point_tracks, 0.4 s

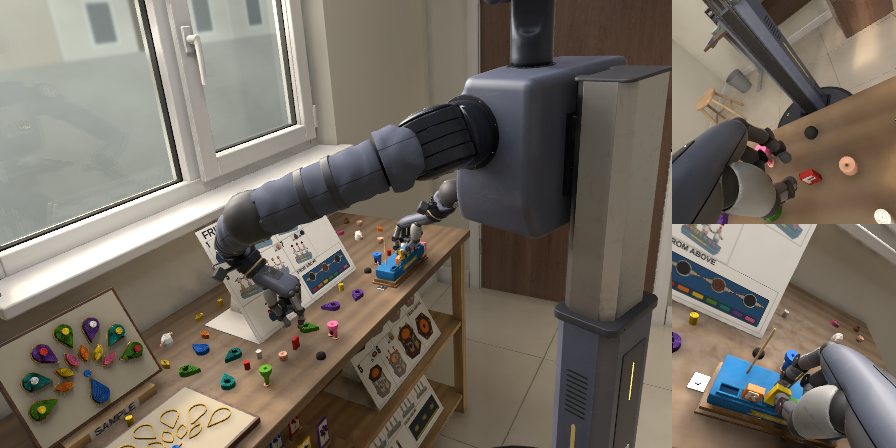R 196 79 1481, -8 94 33, -72 -28 63, 0, tips 18 53 119, 22 70 125, 6 36 72, -9 33 68, -20 34 62. L -108 224 1224, 18 92 34, -94 6 33, 0, tips 17 -45 122, 21 -77 126, 5 -36 72, -9 -33 68, -19 -33 63. Base. Camera 1443, -10 -93 -36
0: (411.4, 210.4, 1.442)
1: (408.7, 252.7, 1.475)
2: (402.8, 250.4, 1.488)
3: (0.018, 0.053, 0.119)
4: (0.022, 0.070, 0.125)
5: (0.006, 0.036, 0.072)
6: (-0.009, 0.033, 0.068)
7: (-0.020, 0.034, 0.062)
10: (276.1, 274.1, 1.184)
11: (283.6, 321.0, 1.228)
12: (291.6, 320.9, 1.221)
13: (0.017, -0.045, 0.122)
14: (0.021, -0.077, 0.126)
15: (0.005, -0.036, 0.072)
16: (-0.009, -0.033, 0.068)
17: (-0.019, -0.033, 0.063)
base: (0.000, 0.000, 0.000)

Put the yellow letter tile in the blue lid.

0: (417.1, 218.3, 1.421)
1: (409.7, 257.1, 1.476)
2: (404.0, 253.5, 1.487)
3: (0.019, 0.061, 0.115)
4: (0.021, 0.062, 0.123)
5: (0.006, 0.036, 0.073)
6: (-0.010, 0.033, 0.067)
7: (-0.019, 0.035, 0.062)
10: (276.2, 274.1, 1.184)
11: (283.7, 320.9, 1.227)
12: (291.6, 320.9, 1.221)
14: (0.021, -0.077, 0.125)
15: (0.005, -0.036, 0.073)
16: (-0.009, -0.033, 0.067)
